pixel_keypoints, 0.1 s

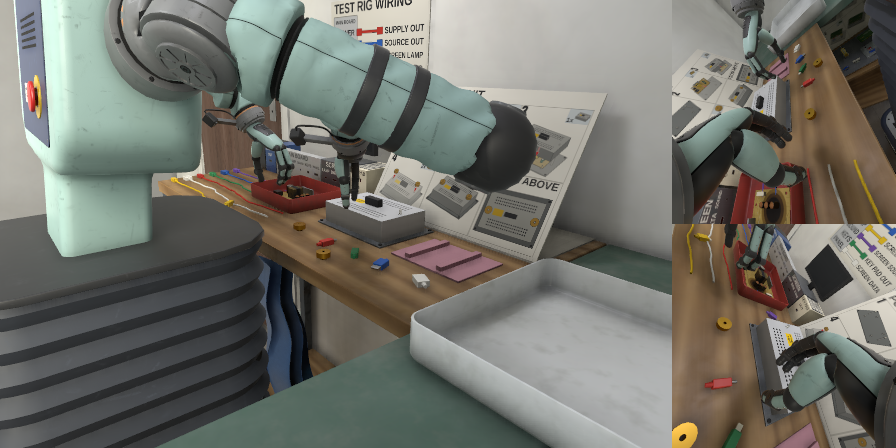R 22 -47 887, 2 95 32, 18 -32 93, 36, tips 13 15 104, 20 63 106, 6 64 106. L -136 -96 1039, 1 95 32, -90 -13 42, 36, tips 12 -15 105, 20 -64 105, 6 -64 105. Base. Camera 1144, -1 -95 -32

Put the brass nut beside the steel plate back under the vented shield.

R499365460502477460497464462t500500500m500500500 L440354480431440481454443481t500500500i500500500m500500500 B500500500
